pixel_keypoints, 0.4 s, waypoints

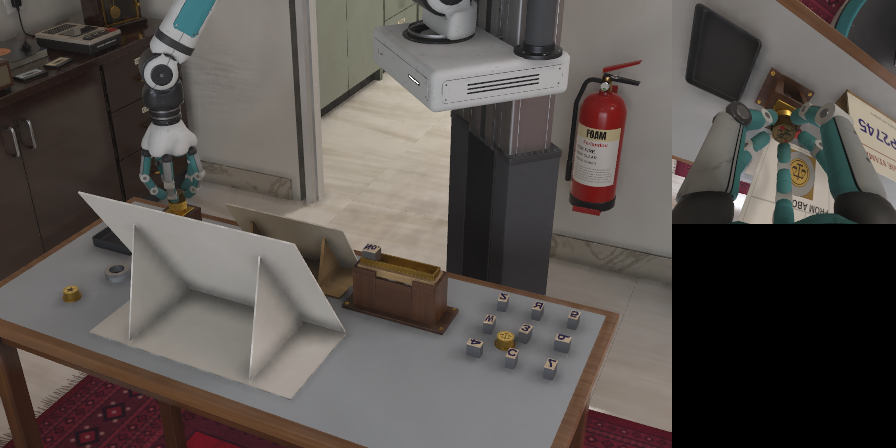R -320 -68 1667, 3 87 49, 61 37 -70, 36, tips 0 -26 146, 25 -8 146, 15 21 146, -15 20 146, -26 -8 146. Base. Camera 880, -3 -87 -48

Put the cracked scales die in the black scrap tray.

R333369502337448497345456507t500510499i491503499m495493499r504494499l510503499
